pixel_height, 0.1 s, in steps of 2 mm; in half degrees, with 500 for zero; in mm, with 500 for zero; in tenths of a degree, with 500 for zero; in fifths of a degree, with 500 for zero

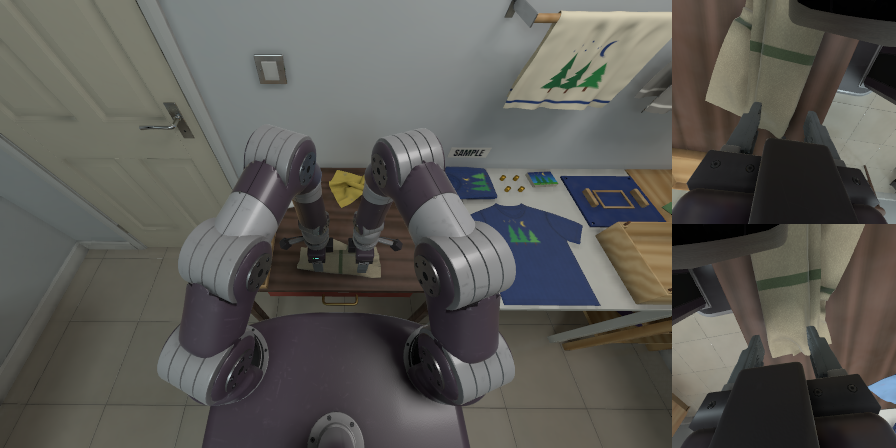R 81 773 359, 0 100 0, 2 0 100, 59. L -54 774 363, 0 100 1, -1 1 -100, 59. Base. Head 0 57. Camera 1618, 0 84 54, 100 0 0

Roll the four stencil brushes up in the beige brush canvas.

R363255431500500500499 L316253431500500500497 B500500500
